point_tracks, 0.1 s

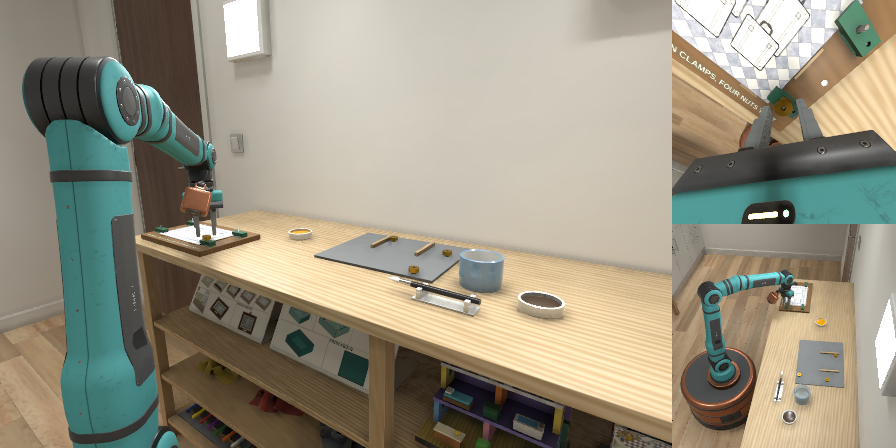R -391 23 1149, 2 97 23, 95 -9 29, 34. Base. Camera 1180, -2 -97 -23
0: (201.3, 191.3, 1.122)
1: (195.7, 231.6, 1.142)
2: (214.7, 229.9, 1.157)
base: (0.000, 0.000, 0.000)

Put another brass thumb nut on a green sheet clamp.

0: (207.7, 185.4, 1.114)
1: (202.0, 226.3, 1.131)
2: (220.9, 224.3, 1.151)
